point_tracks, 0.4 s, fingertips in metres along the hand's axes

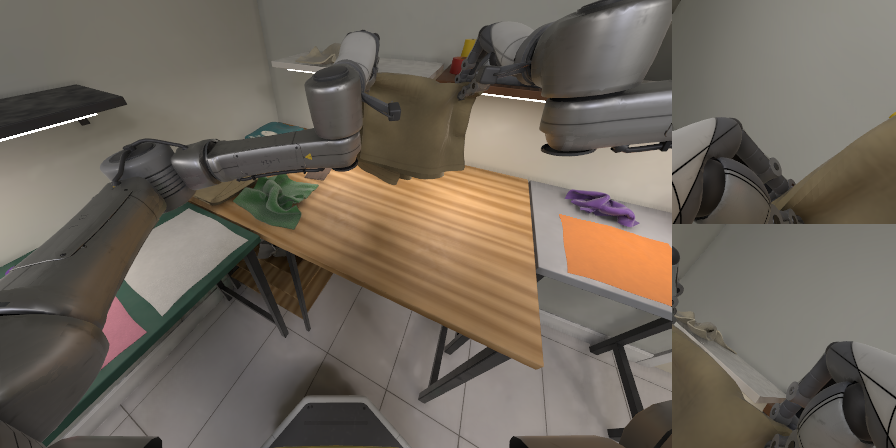R 251 -270 440, -1 8 100, 0 -100 8, 3, tips 16 38 135, 26 56 136, 7 57 138, -11 55 132. L 71 -320 489, 21 -21 96, -13 96 24, 3, tips 17 -39 135, 26 -57 137, 8 -59 138, -11 -54 133. Base. Head 0 45. Camera 480, -1 -71 -71
0: (510.9, 27.5, 0.321)
1: (463.0, 91.1, 0.439)
2: (462.5, 80.1, 0.441)
3 thumb: (0.016, 0.038, 0.135)
4 index: (0.026, 0.056, 0.136)
5 middle: (0.007, 0.057, 0.138)
6 ring: (-0.011, 0.055, 0.132)
10: (362.6, 46.9, 0.375)
11: (366.6, 82.5, 0.492)
12: (368.4, 70.6, 0.487)
13 thumb: (0.017, -0.039, 0.135)
14 index: (0.026, -0.057, 0.137)
15 middle: (0.008, -0.059, 0.138)
16 ring: (-0.011, -0.054, 0.133)
base: (0.000, 0.000, 0.000)
head: (-0.001, 0.786)

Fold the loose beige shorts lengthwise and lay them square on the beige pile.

0: (500.9, 30.3, 0.331)
1: (457.0, 91.5, 0.450)
2: (456.4, 82.2, 0.452)
3 thumb: (0.023, 0.084, 0.110)
4 index: (0.017, 0.027, 0.121)
5 middle: (0.005, 0.038, 0.127)
6 ring: (-0.011, 0.052, 0.131)
10: (357.5, 49.9, 0.388)
11: (362.7, 83.5, 0.505)
12: (364.1, 73.5, 0.500)
13 thumb: (0.024, -0.086, 0.109)
14 index: (0.018, -0.027, 0.122)
15 middle: (0.005, -0.038, 0.127)
16 ring: (-0.011, -0.052, 0.132)
base: (0.064, 0.009, 0.143)
head: (0.000, 0.787)
